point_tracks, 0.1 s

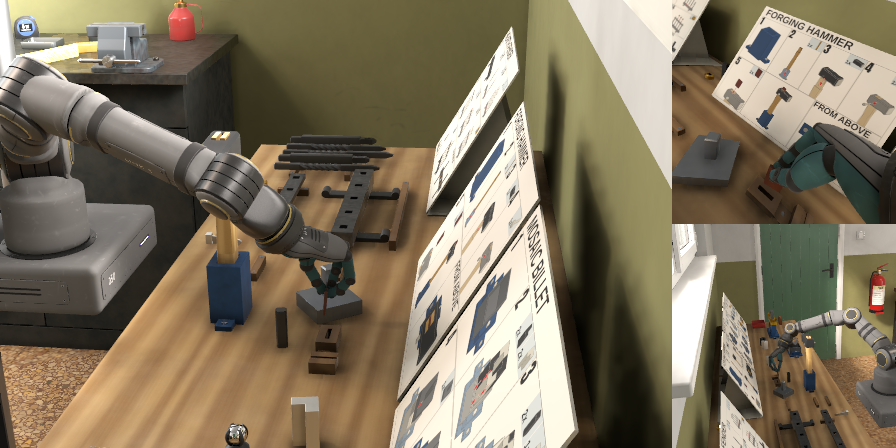R -12 81 1254, 3 73 69, 100 -3 -2, 0, tips 12 33 104, 14 44 106, 4 45 104. Camera 1396, -2 -93 -36
0: (322.3, 218.2, 1.172)
1: (318.4, 285.5, 1.254)
2: (333.7, 285.1, 1.254)
3: (0.012, 0.033, 0.104)
4: (0.014, 0.044, 0.106)
5: (0.004, 0.045, 0.104)

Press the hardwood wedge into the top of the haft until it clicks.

0: (325.7, 181.1, 1.163)
1: (314.2, 249.5, 1.247)
2: (329.6, 250.3, 1.247)
3: (0.016, 0.052, 0.096)
4: (0.016, 0.028, 0.099)
5: (0.004, 0.040, 0.102)
